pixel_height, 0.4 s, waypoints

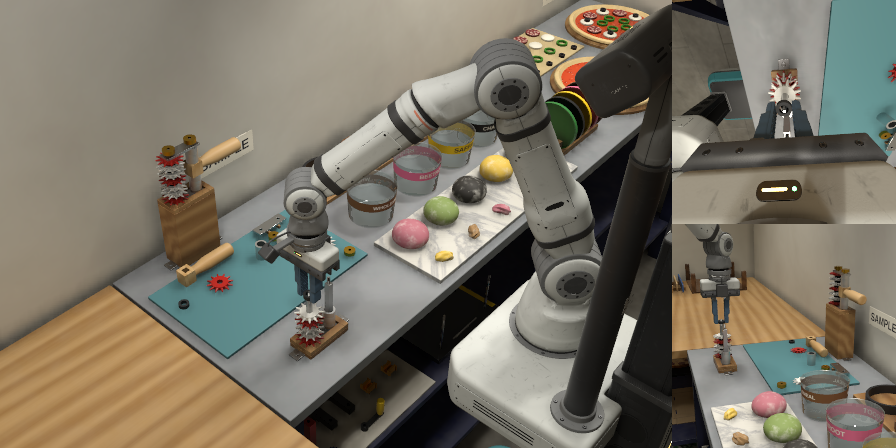R -46 1046 1102, 1 100 -1, -75 1 66, 21. Base. Camera 1190, 0 63 78, 100 0 0

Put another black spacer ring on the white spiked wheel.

R308292141500500500495 B500500500
